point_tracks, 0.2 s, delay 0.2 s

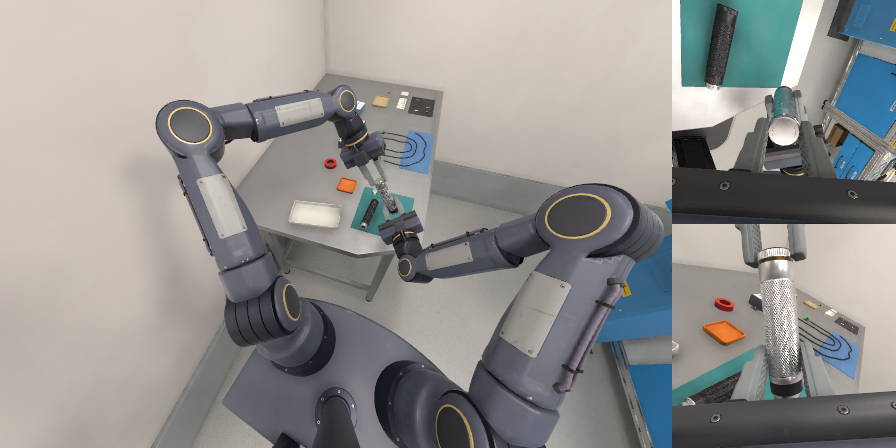R 168 -62 690, -13 -77 62, 86 -40 -31, 29. L 120 -129 642, 51 67 53, 83 -22 -51, 29. Camera 678, 0 -55 -83
0: (402.0, 234.1, 0.616)
1: (382.1, 206.2, 0.698)
2: (397.1, 199.4, 0.683)
10: (357.5, 141.8, 0.578)
11: (384.7, 175.2, 0.630)
12: (369.0, 180.7, 0.655)

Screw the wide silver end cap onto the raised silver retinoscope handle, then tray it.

0: (402.0, 234.2, 0.616)
1: (383.8, 205.4, 0.696)
2: (395.4, 200.1, 0.684)
10: (357.5, 142.0, 0.577)
11: (386.6, 174.6, 0.627)
12: (367.2, 181.6, 0.657)
